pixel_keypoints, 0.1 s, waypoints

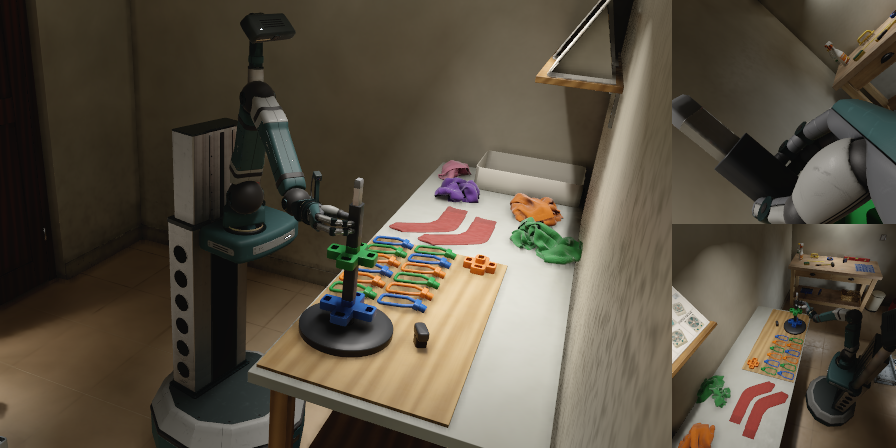R 39 -2 1489, 91 17 -37, -41 31 -86, 29, tips 16 24 124, 21 68 125, 4 68 126. Base. Camera 1727, 7 -92 -39

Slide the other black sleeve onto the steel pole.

R470486501521492507509506494t499489500i500512500m500513500 B500500500
